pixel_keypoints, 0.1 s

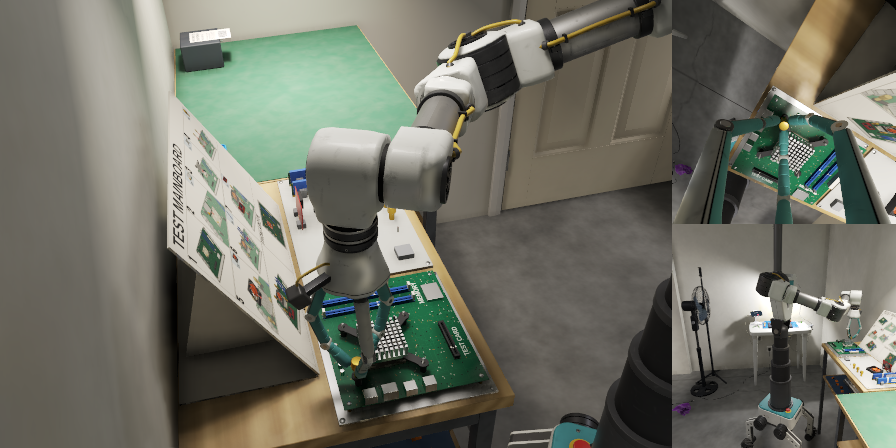R 27 176 805, 5 80 60, -24 -57 78, 14, tips 0 -14 200, 12 7 199, -12 6 200. Camera 681, -6 -80 -60

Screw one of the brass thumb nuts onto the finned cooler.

R517600501532714503509691497t500498500i501500500m499502500
